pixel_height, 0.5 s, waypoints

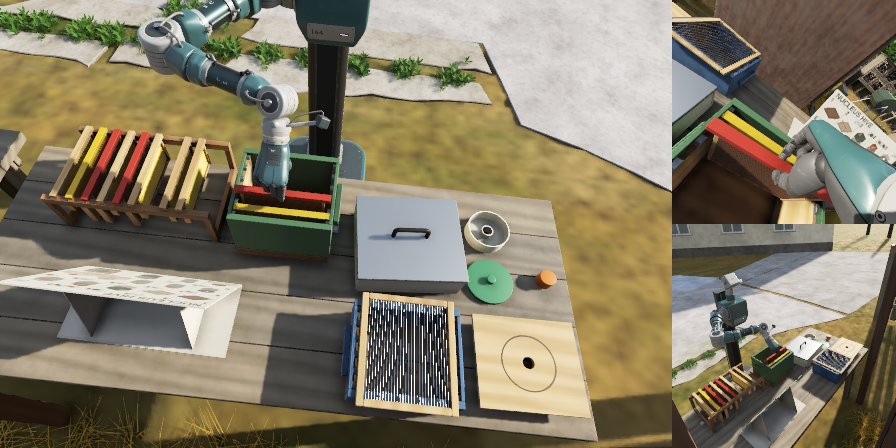R -89 833 558, 0 100 0, -11 0 -99, 6, tips 15 31 124, 16 59 126, 7 45 63, -10 42 56, -22 41 51. Base. Camera 1052, 4 87 49, 100 -5 0

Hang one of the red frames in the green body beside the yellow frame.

R282196199500498500494t501513496i502487496m500500500r501499500l500500500 B500500500
